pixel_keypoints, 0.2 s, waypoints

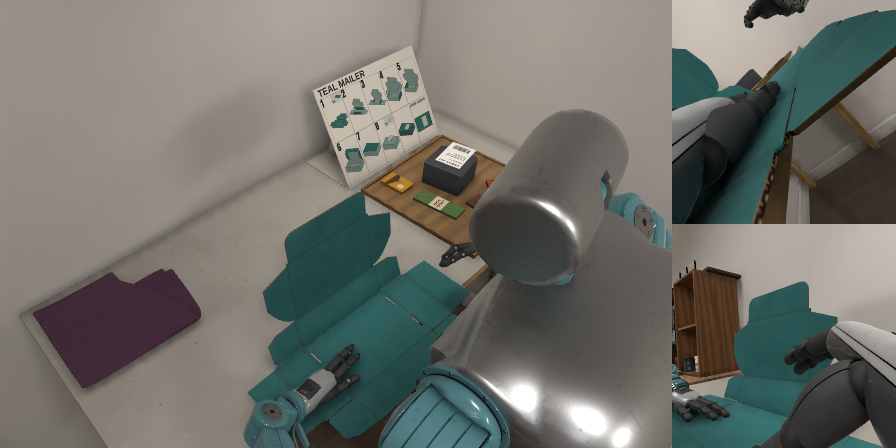R 286 124 1193, -67 73 -15, -73 -68 -5, 96, tips 16 -12 123, 21 106 124, 4 106 125. L -10 366 1158, 25 43 87, -53 81 -25, 29, tips 55 -104 74, 27 -143 97, 4 -153 102. Base. Camera 1818, 0 -74 -67

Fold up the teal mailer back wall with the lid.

R654499532651583514607541534t500500500i500501500m500500499 L483743510491774506500754505t500501500i497510511m508523519 B500500500
